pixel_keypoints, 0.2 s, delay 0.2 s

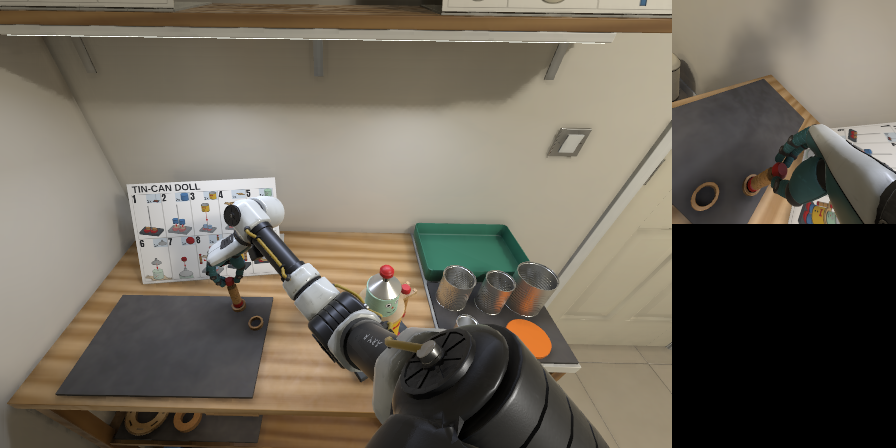R -274 143 767, -6 77 63, -98 7 -18, 19, tips 15 30 124, 23 63 126, 7 64 125, -9 40 58, -21 41 53. Base. Head -51 39. Camera 1510, 1 -77 -64

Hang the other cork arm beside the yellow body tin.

R393546410407589436397594434t500509498i499496499m500496498r499501499l500501498
